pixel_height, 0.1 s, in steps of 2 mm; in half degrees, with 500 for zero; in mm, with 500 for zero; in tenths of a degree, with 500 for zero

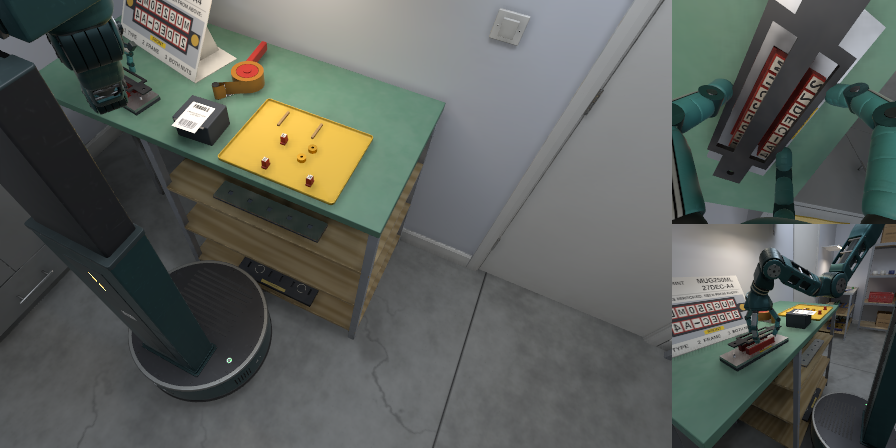R -652 872 1133, 0 100 0, -57 0 -82, 89, tips 0 -59 152, 43 25 152, -43 25 152. Base. Camera 1836, 4 82 56, 100 -5 0

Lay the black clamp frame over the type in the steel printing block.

R111079478500500500485t500512499i497492499m504492499 B500500500
